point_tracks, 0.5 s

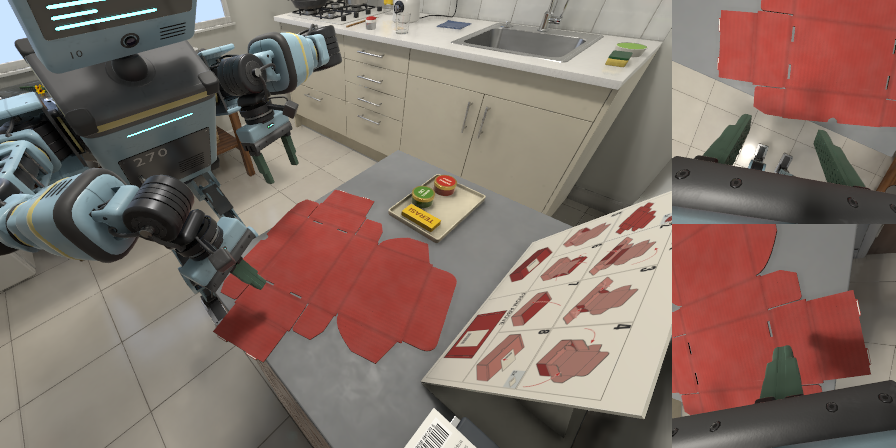R -144 105 548, 47 60 65, -45 79 -41, 0. L -128 -130 710, 26 77 58, -58 61 -54, 75. Base. Camera 532, -5 -71 -70
0: (207.2, 243.7, 0.471)
1: (259.0, 275.9, 0.552)
2: (252.9, 285.4, 0.544)
10: (259.9, 118.5, 0.640)
11: (266.4, 178.5, 0.684)
12: (293.8, 158.0, 0.735)
base: (0.000, 0.000, 0.000)

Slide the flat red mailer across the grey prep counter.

0: (207.1, 243.9, 0.471)
1: (259.0, 275.9, 0.552)
2: (252.8, 285.6, 0.544)
10: (283.9, 158.1, 0.618)
11: (298.4, 218.1, 0.648)
12: (320.9, 192.6, 0.705)
